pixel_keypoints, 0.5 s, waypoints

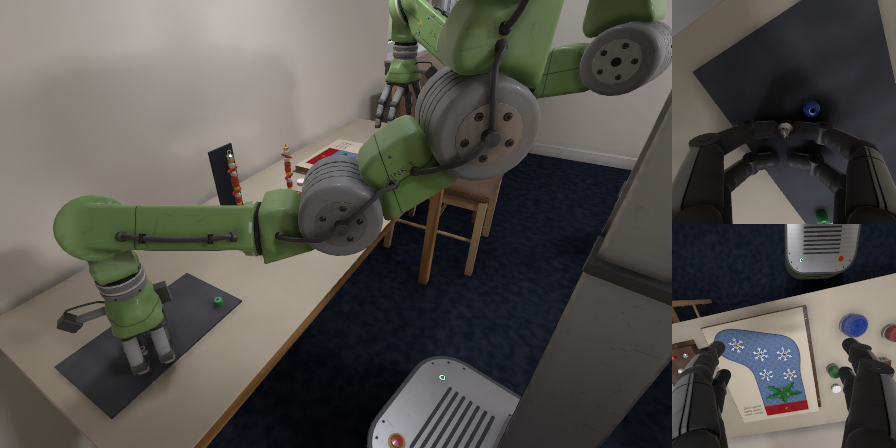R 173 -287 946, 2 83 55, -67 42 -61, 126, tips 18 -74 147, 18 74 147, -18 74 147, -18 -74 147. L -296 214 580, 2 83 56, -49 -48 73, 11, tips 18 14 131, 18 -13 131, -18 -12 130, -18 11 130. Base. Camera 495, -2 -83 -55

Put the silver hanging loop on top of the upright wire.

R566269500 L298615501321682497323700504t500499499i500502499m500505499r500494499
